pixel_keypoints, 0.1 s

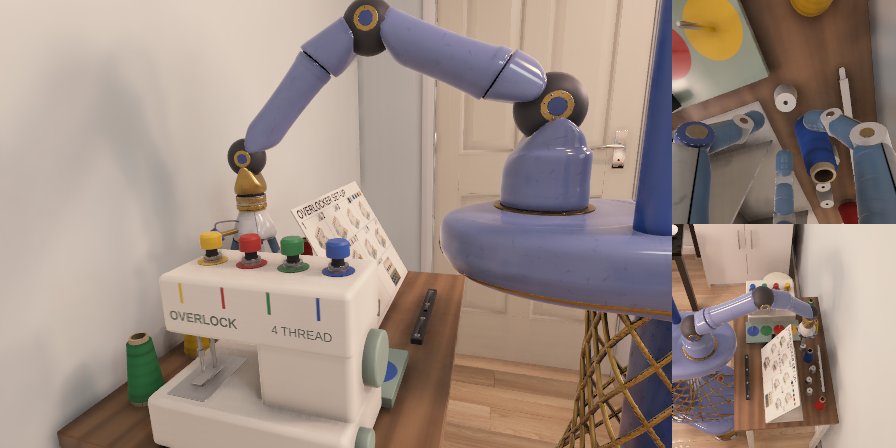R -159 115 856, 5 97 23, -34 -20 92, 42, tips 0 -29 146, 25 15 146, -25 15 146. Base. Camera 414, -4 -97 -23

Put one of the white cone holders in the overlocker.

R419529513428619510421601516t500500501i501500501m499501500
